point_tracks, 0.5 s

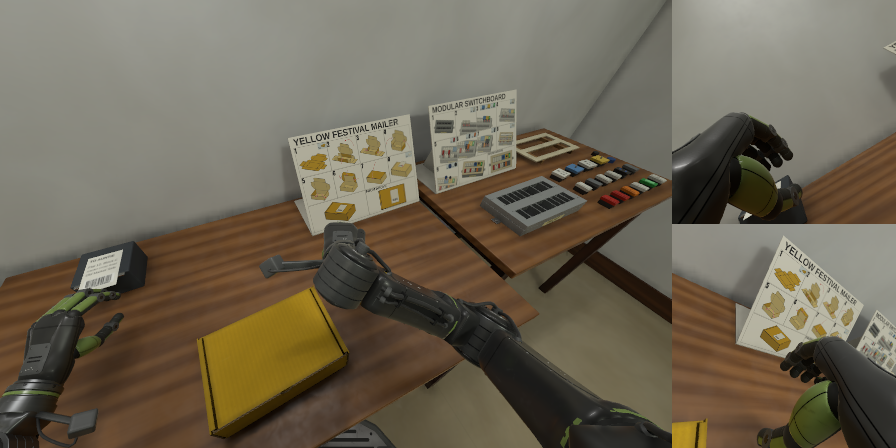R -3 71 530, -1 50 87, 2 -87 50, 70, tips 15 4 124, 21 89 125, 4 89 126, -13 90 122, -27 88 109. L -434 164 480, -2 -17 99, 13 98 17, 27, tips 15 -26 124, 21 -68 125, 4 -68 125, -13 -69 121, -27 -71 109. Base. Head 0 45. Camera 586, 0 -71 -71
0: (334.1, 229.2, 0.426)
1: (333.3, 276.4, 0.507)
2: (334.2, 237.2, 0.552)
3: (0.015, 0.004, 0.124)
4: (0.021, 0.089, 0.125)
5: (0.004, 0.089, 0.126)
6: (-0.013, 0.090, 0.122)
7: (-0.027, 0.088, 0.109)
10: (40.7, 348.9, 0.362)
11: (115.6, 318.4, 0.484)
12: (108.7, 296.1, 0.476)
13: (0.015, -0.026, 0.124)
14: (0.021, -0.068, 0.125)
15: (0.004, -0.068, 0.125)
16: (-0.013, -0.069, 0.121)
17: (-0.027, -0.071, 0.109)
base: (0.000, 0.000, 0.000)
head: (-0.001, 0.785)

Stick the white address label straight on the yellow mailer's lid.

0: (334.2, 229.2, 0.426)
1: (333.3, 276.5, 0.507)
2: (334.2, 237.4, 0.553)
3: (0.015, 0.005, 0.124)
5: (0.004, 0.089, 0.125)
7: (-0.028, 0.091, 0.108)
10: (27.9, 370.3, 0.372)
11: (82.5, 335.0, 0.489)
12: (70.3, 314.8, 0.476)
13: (0.015, -0.025, 0.124)
